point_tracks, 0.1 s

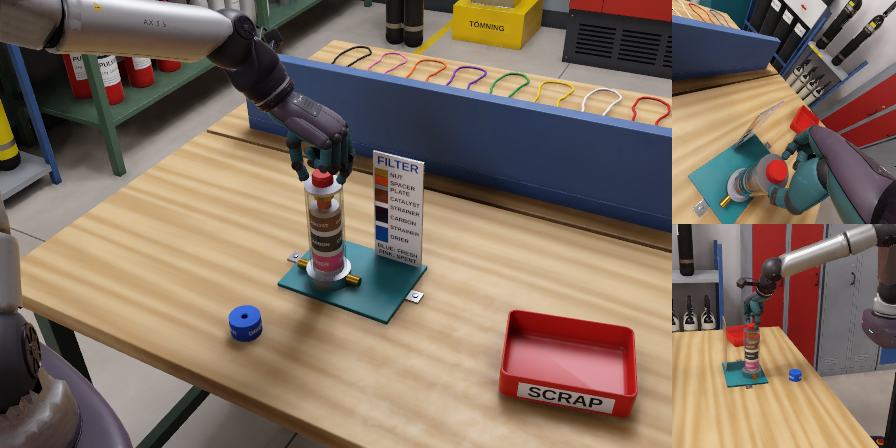R -19 -72 1048, 3 81 59, 98 10 -18, 25, tips 15 18 124, 15 74 125, 7 44 74, -10 41 66, -21 39 60. Base. Camera 762, -5 -81 -59
0: (318.2, 98.9, 0.977)
1: (306.7, 172.1, 1.052)
2: (337.0, 174.8, 1.044)
3: (0.015, 0.018, 0.124)
4: (0.015, 0.074, 0.125)
5: (0.007, 0.044, 0.074)
6: (-0.010, 0.041, 0.066)
7: (-0.021, 0.039, 0.060)
base: (0.000, 0.000, 0.000)

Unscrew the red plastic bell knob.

0: (314.2, 98.0, 0.979)
1: (310.6, 166.5, 1.064)
2: (328.6, 179.2, 1.034)
5: (0.006, 0.043, 0.074)
